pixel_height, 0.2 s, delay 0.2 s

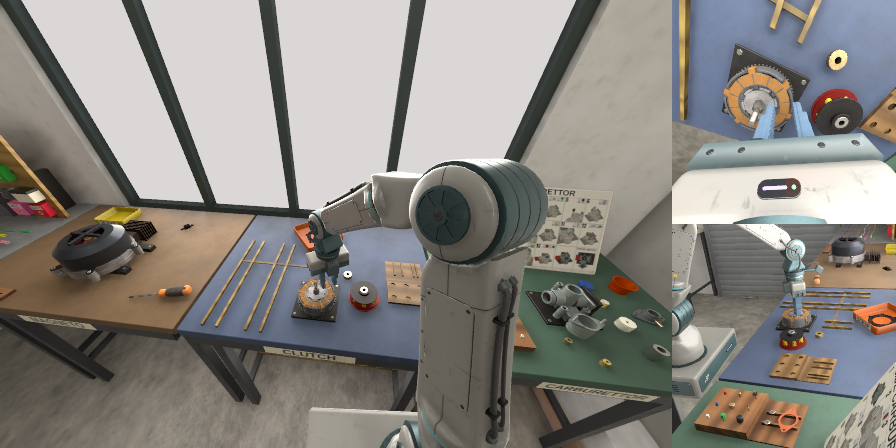R -22 544 438, 0 100 0, 92 0 38, 25. Base. Camera 618, 0 60 80, 100 0 0

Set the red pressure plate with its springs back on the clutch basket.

R346273114500471500500 B500500500
